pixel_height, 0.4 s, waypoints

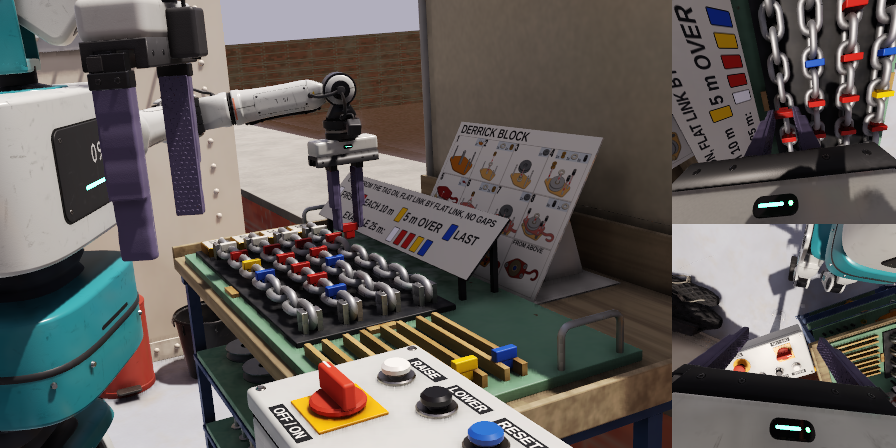R -143 126 572, 0 100 0, 7 0 100, 128. L -2 345 1425, 0 100 0, -91 0 -41, 33. Base. Camera 454, -2 24 97, 100 8 0

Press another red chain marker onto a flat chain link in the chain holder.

R166219329 L348228095500500500490 B500500500
